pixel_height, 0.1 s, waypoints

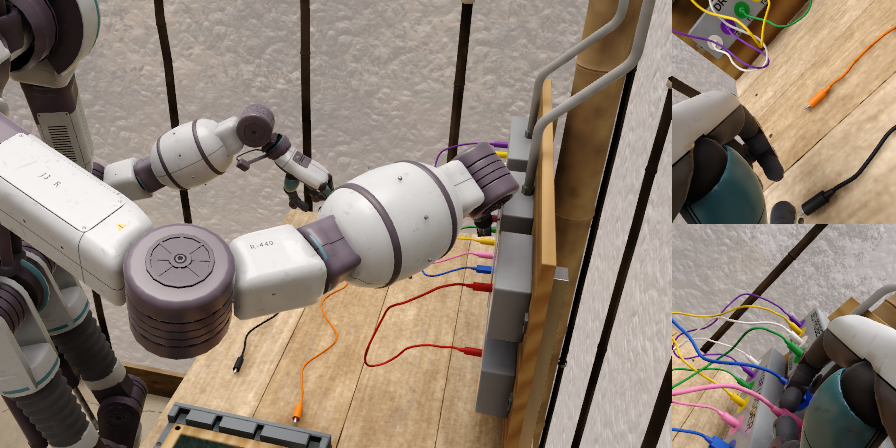R 267 609 1008, 27 92 28, 21 -34 92, 0, tips 26 44 133, 28 69 136, 9 55 78. L -48 824 1401, 12 98 18, -95 6 32, 12, tips 24 -36 133, 26 -81 135, 9 -55 93. Base. Camera 872, 0 52 85, 100 0 0

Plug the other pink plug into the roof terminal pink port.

R489220262500500500500t502525485i504477484m500499501 L314210048500502499502t500500500i500499500m500500500 B500500500
